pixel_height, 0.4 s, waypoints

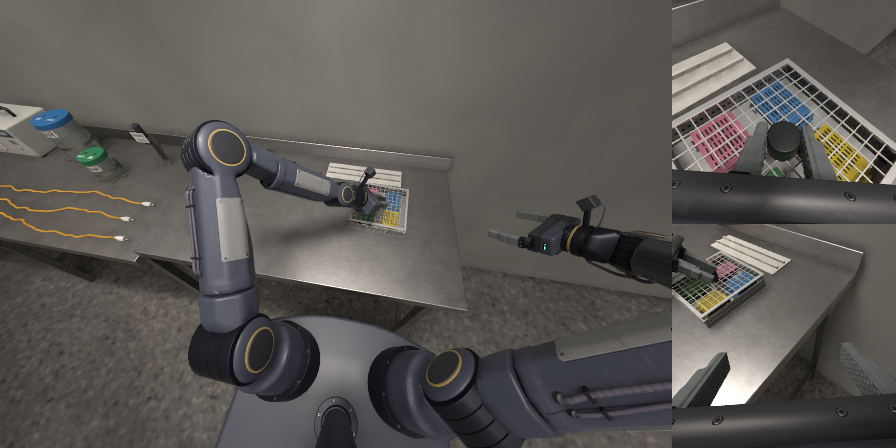R 464 496 346, -42 57 70, 86 0 52, 110. L 157 593 513, 69 59 41, 52 -1 -85, 31. Base. Camera 655, 0 82 57, 100 0 0

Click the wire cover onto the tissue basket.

R507223159 L380202050500500500490 B500500500
